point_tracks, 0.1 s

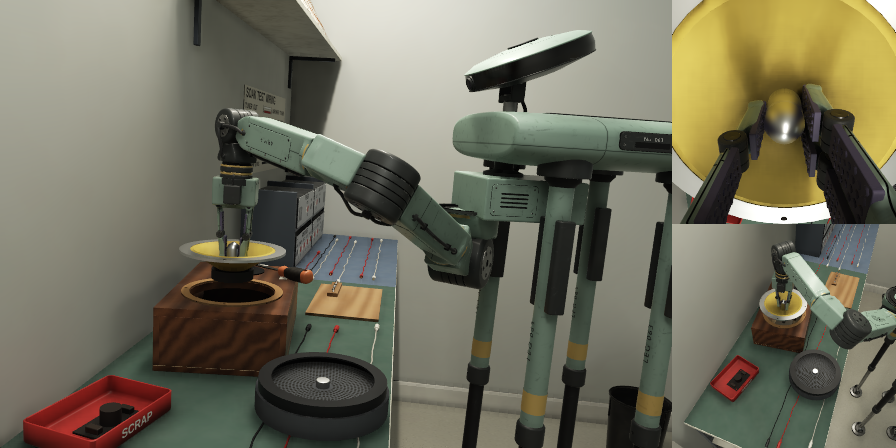R -206 54 1136, -7 99 15, 100 7 2, 27. Base. Camera 462, 7 -99 -15
0: (234.7, 190.3, 1.118)
1: (220.6, 249.1, 1.136)
2: (244.0, 250.6, 1.137)
base: (0.000, 0.000, 0.000)

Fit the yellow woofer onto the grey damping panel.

0: (236.5, 198.3, 1.157)
1: (224.7, 255.1, 1.175)
2: (243.1, 256.4, 1.176)
